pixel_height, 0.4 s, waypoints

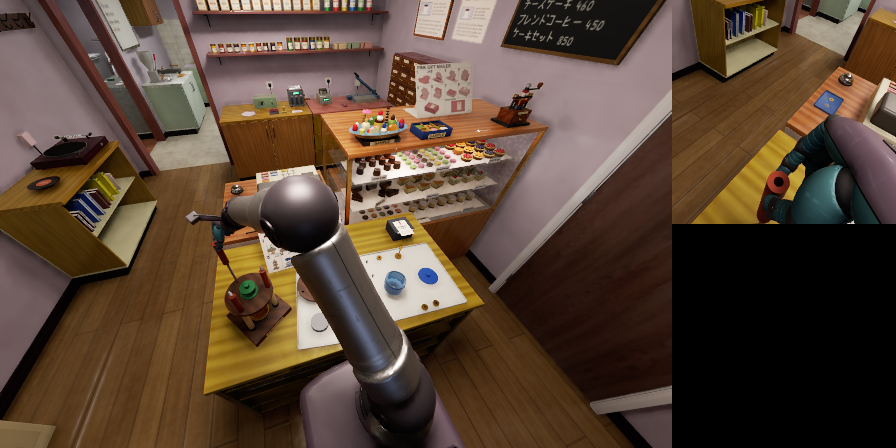R -388 561 481, -35 91 -22, -53 0 85, 8, tips 16 30 124, 16 61 126, 7 45 63, -10 42 56, -22 42 51. Base. Camera 979, 0 70 72, 100 0 0

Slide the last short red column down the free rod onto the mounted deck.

R221251377500500500492t502518495i503483494m500500501r500500500l501499501 B500500500
